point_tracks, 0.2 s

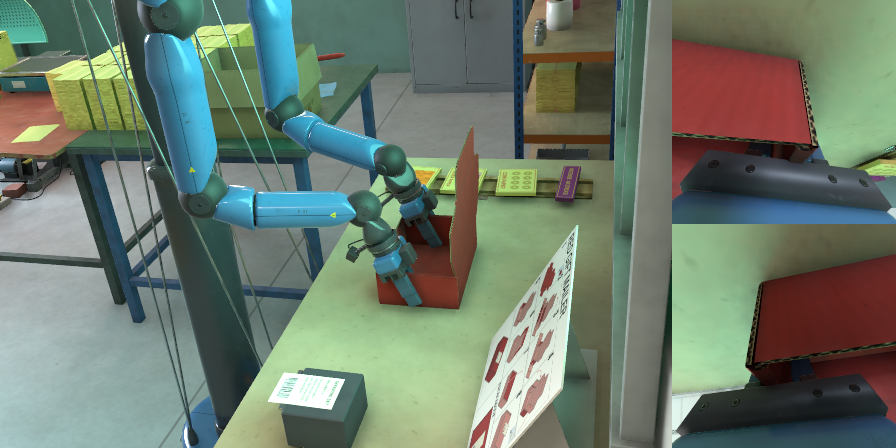R 166 151 1596, 50 81 29, 30 -48 83, 20. L 237 32 1802, 51 79 34, 30 -54 79, 28. Base. Camera 925, -12 -87 -47
0: (386.6, 249.0, 1.560)
1: (412.1, 300.4, 1.579)
2: (416.1, 289.8, 1.612)
10: (410.9, 196.1, 1.761)
11: (437.2, 231.0, 1.821)
12: (433.2, 242.2, 1.783)
base: (0.000, 0.000, 0.000)

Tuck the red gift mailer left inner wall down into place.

0: (387.0, 252.8, 1.562)
1: (412.8, 303.8, 1.581)
2: (416.7, 293.2, 1.614)
10: (412.3, 201.8, 1.776)
11: (438.5, 237.9, 1.830)
12: (434.7, 248.2, 1.791)
